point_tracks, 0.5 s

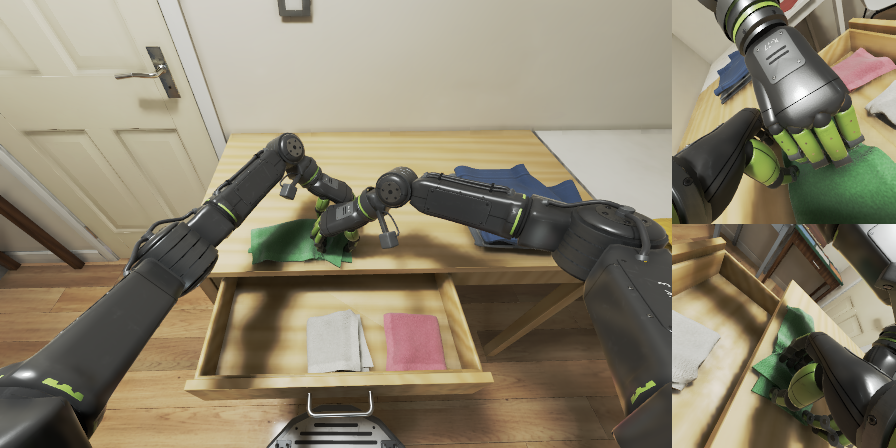R -1 56 652, -4 60 80, -100 -5 -1, 42, tips 15 18 124, 21 75 125, 4 75 125, -13 76 122, -28 78 109. L 4 -2 700, 4 71 71, -100 0 5, 48, tips 14 -15 124, 21 -79 125, 4 -78 125, -12 -79 122, -27 -81 110. Base. Head 0 49. Camera 1347, 0 -66 -75
0: (337.2, 214.9, 0.556)
1: (347.9, 247.3, 0.652)
2: (321.5, 245.9, 0.651)
3: (0.015, 0.018, 0.124)
4: (0.021, 0.075, 0.125)
5: (0.004, 0.075, 0.125)
6: (-0.013, 0.076, 0.122)
7: (-0.028, 0.078, 0.109)
10: (334.9, 183.9, 0.616)
11: (323.2, 222.2, 0.702)
12: (350.1, 222.2, 0.699)
13: (0.014, -0.015, 0.124)
14: (0.021, -0.079, 0.125)
15: (0.004, -0.078, 0.125)
16: (-0.012, -0.079, 0.122)
17: (-0.027, -0.081, 0.110)
base: (0.000, 0.000, 0.000)
head: (0.001, 0.852)

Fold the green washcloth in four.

0: (336.9, 216.5, 0.561)
1: (347.7, 248.5, 0.657)
2: (321.5, 247.2, 0.656)
3: (0.015, 0.018, 0.125)
4: (0.020, 0.076, 0.126)
5: (0.005, 0.075, 0.125)
6: (-0.012, 0.075, 0.122)
7: (-0.028, 0.077, 0.109)
10: (334.6, 185.5, 0.619)
11: (323.1, 223.5, 0.705)
12: (349.9, 223.4, 0.702)
13: (0.016, -0.015, 0.125)
15: (0.004, -0.079, 0.125)
16: (-0.013, -0.078, 0.122)
17: (-0.028, -0.081, 0.110)
head: (0.000, 0.852)
